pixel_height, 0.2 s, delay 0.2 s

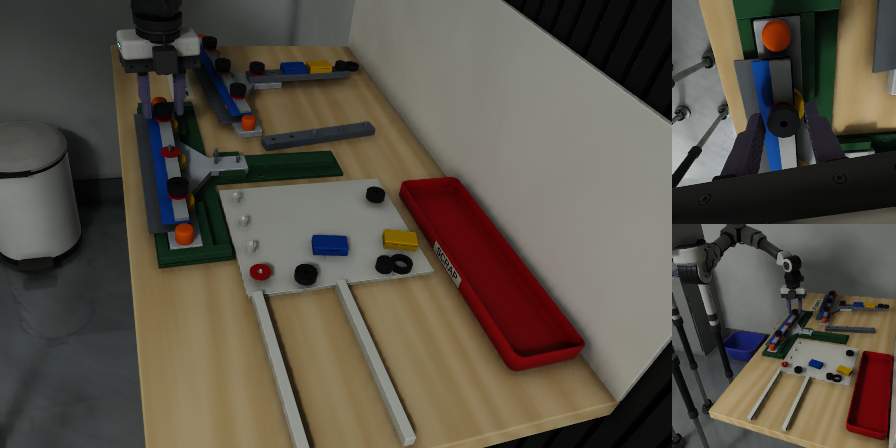R -207 481 821, 1 100 -1, 90 0 44, 39. Base. Camera 536, 9 64 77, 99 -15 0

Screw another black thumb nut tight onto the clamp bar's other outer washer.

R162107055499415502485 B500500500
